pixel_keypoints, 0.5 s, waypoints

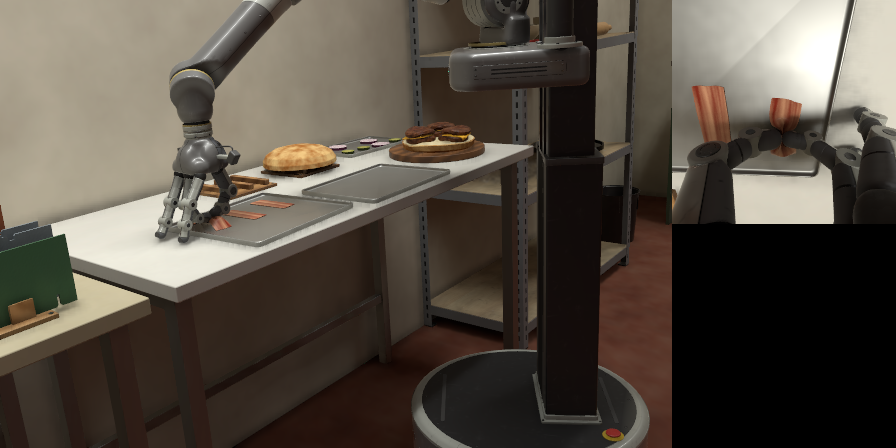R -266 -9 1491, 8 96 28, -61 27 -75, 0, tips 0 -15 158, 30 99 174, 0 8 161, -30 106 172. Base. Camera 1252, -8 -96 -28

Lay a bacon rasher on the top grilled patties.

R363381492376462494366467491t500507497i500496501m500489494r500502499 B500500500
